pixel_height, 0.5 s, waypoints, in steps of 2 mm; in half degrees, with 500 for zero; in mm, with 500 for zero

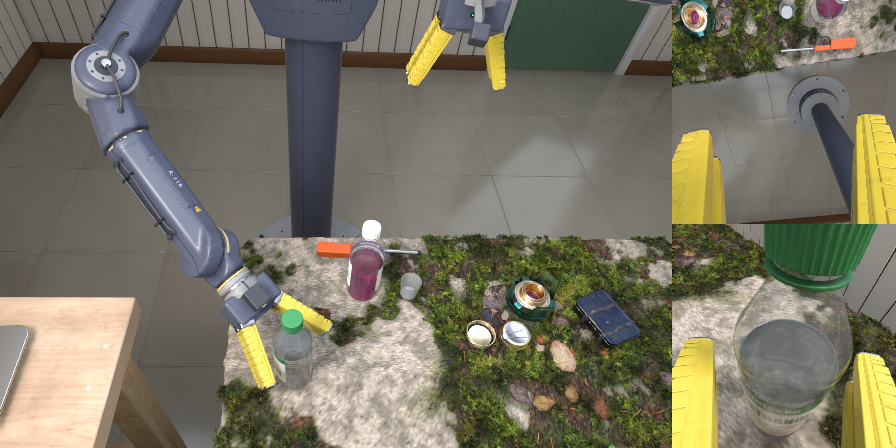R -24 770 360, 68 43 -59, -66 0 -75, 108. L 217 449 704, 0 100 0, -100 0 1, 110. Camera 1651, 4 76 65, 100 -5 0

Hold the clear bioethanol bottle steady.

R301361439500501500446 L453081601500500500500
